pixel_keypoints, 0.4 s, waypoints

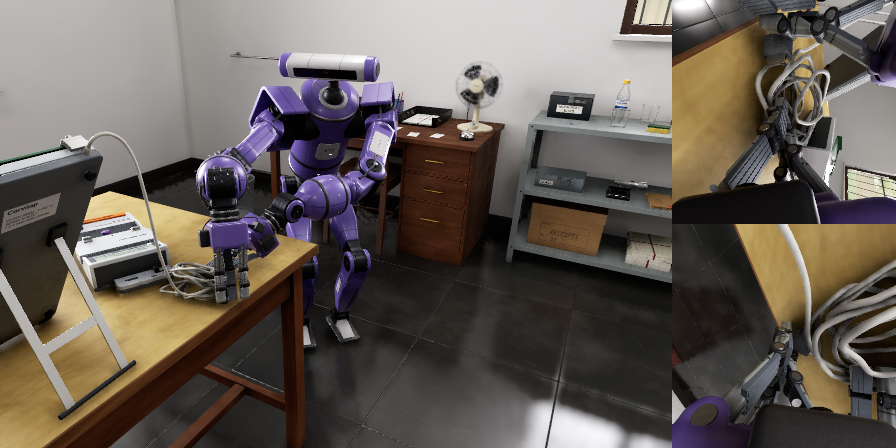R -235 156 1102, 7 99 12, -40 -8 91, 0. L -293 114 1205, -67 64 -38, -31 -71 -64, 0. Camera 1376, 1 -92 -40

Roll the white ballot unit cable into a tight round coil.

R390521508398599512394595516 L417520500380564500384572500
